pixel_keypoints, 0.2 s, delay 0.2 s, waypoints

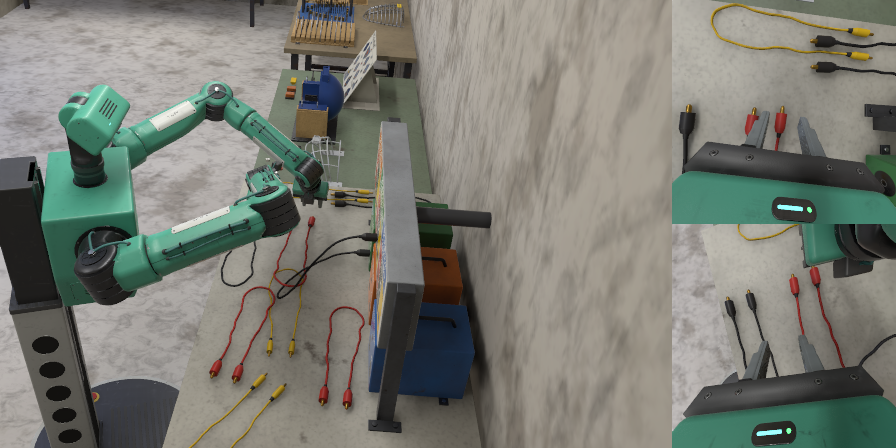R -202 -35 2014, 4 43 90, 98 15 -12, 43. L -79 -70 2167, 2 43 90, 99 13 -8, 43. Base. Camera 1287, 7 -81 -58

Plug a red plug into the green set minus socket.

R429455500425480500444484500 L474451507 B501500499
